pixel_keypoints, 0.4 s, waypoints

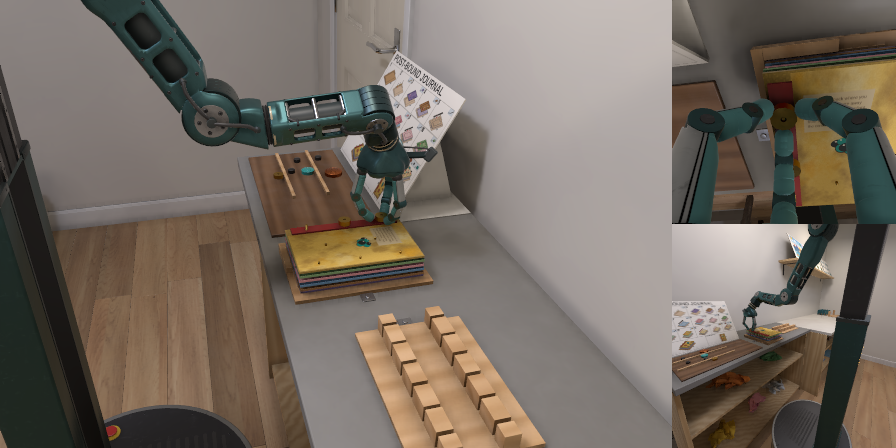R 88 -21 1165, 0 88 48, -38 45 -81, 24, tips 0 -20 153, 18 10 153, -18 11 153. Base. Camera 630, 0 -87 -49

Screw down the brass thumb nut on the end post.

R546398499545479494543486507t500516493i481489490m518489490 B500500500
